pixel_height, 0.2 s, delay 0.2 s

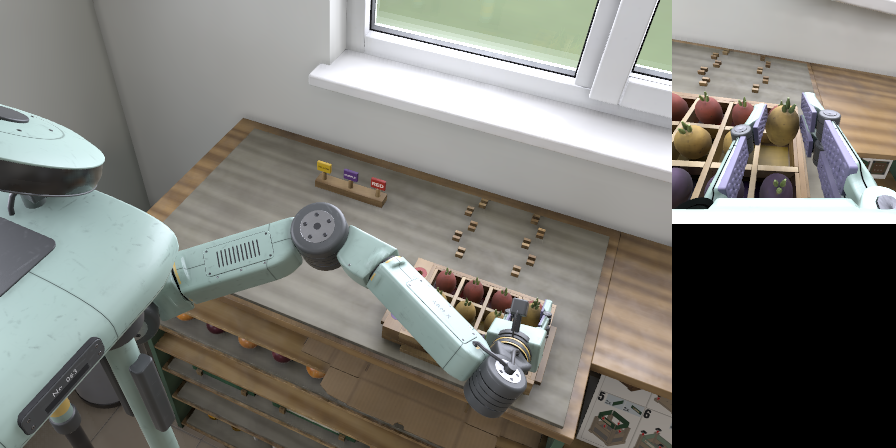R 347 886 676, 47 35 81, 88 -17 -44, 36. Base. Camera 1014, 0 70 71, 100 0 0

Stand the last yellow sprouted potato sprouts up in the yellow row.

R528318110501499500490
